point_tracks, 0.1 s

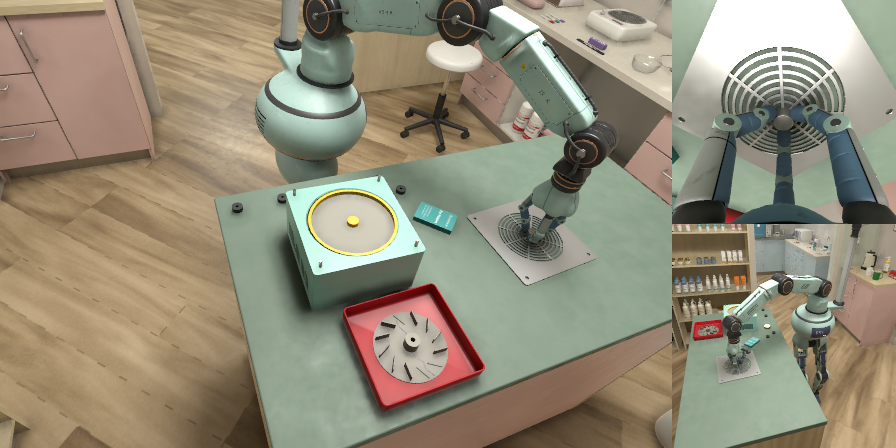R 469 17 951, -7 67 74, 58 63 -52, 21, tips 0 -19 148, 15 9 147, -17 10 148. Base. Camera 1560, 7 -67 -74
0: (556.9, 193.4, 0.863)
1: (525.6, 224.8, 0.962)
2: (540.1, 235.7, 0.941)
3: (0.000, -0.019, 0.148)
4: (0.015, 0.009, 0.147)
5: (-0.017, 0.010, 0.148)
base: (0.000, 0.000, 0.000)

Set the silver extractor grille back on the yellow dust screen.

0: (556.9, 193.7, 0.863)
1: (528.8, 227.4, 0.957)
2: (536.7, 233.4, 0.946)
3: (0.000, 0.001, 0.138)
4: (-0.004, -0.002, 0.135)
5: (0.005, -0.004, 0.135)
base: (0.000, 0.000, 0.001)
